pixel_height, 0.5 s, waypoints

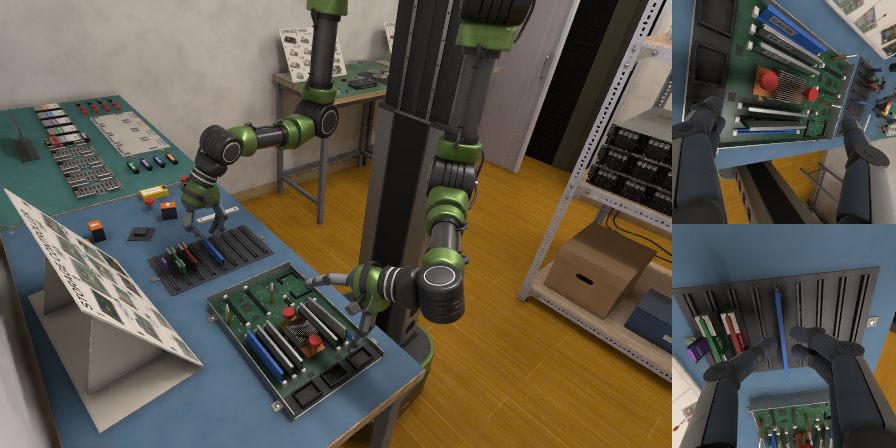R -282 632 847, 4 100 4, 77 -5 64, 14, tips 0 -16 146, 12 15 146, -12 15 146. L 37 602 566, -55 81 19, -63 -55 54, 126, tips 0 75 146, 12 -74 147, -12 -74 146. Base. Camera 702, 4 57 82, 100 -7 0

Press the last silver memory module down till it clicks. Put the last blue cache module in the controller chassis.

R207233067500500500501t500500500i500500500m500499500 L326310101462529517500t500500500i500500500m500500500
